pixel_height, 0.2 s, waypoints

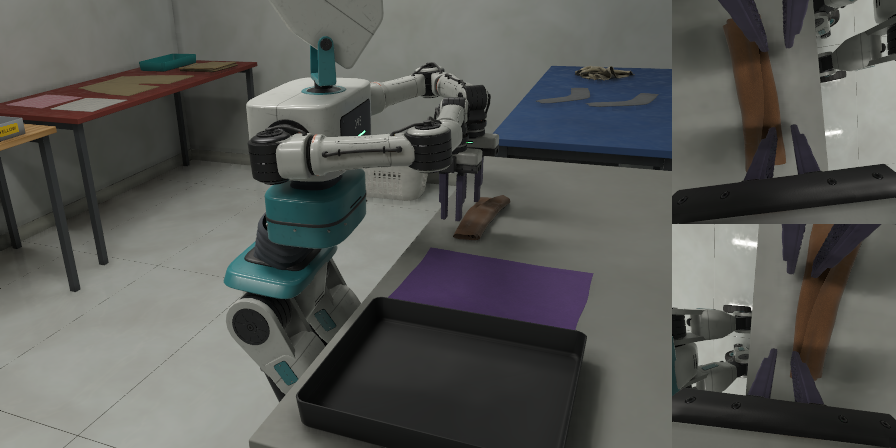R 259 619 1545, 0 100 1, 90 1 -43, 25. L 327 619 1671, 0 100 0, -91 0 42, 25. Base. Camera 661, -2 38 93, 100 4 0

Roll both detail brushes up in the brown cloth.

R459210050499500498540 L476191051499500498540 B500500500
